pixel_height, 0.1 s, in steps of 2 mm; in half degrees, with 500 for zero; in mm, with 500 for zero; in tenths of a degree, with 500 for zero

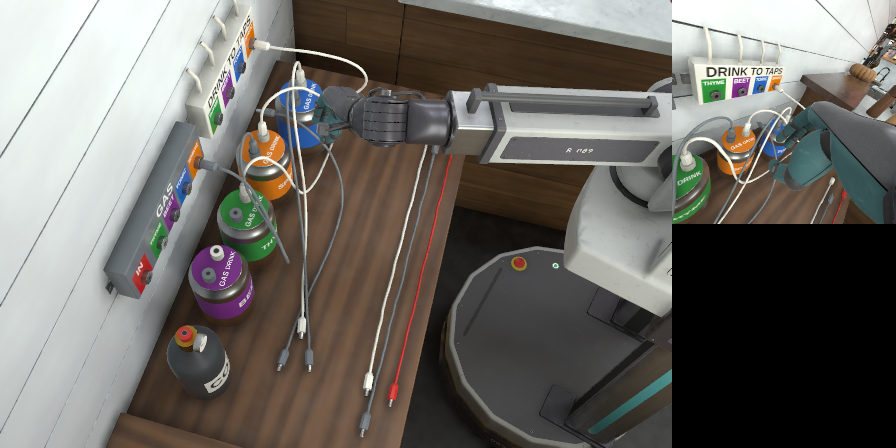R -23 1045 800, -34 94 5, -19 -12 97, 27, tips 16 27 121, 24 69 123, 6 69 123, -8 31 78, -18 32 70. Base. Camera 2155, 0 87 49, 100 0 0

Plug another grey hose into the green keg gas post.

R331161546500483499501t500500500i500500500m500500500r500500499l500500500 B500500500
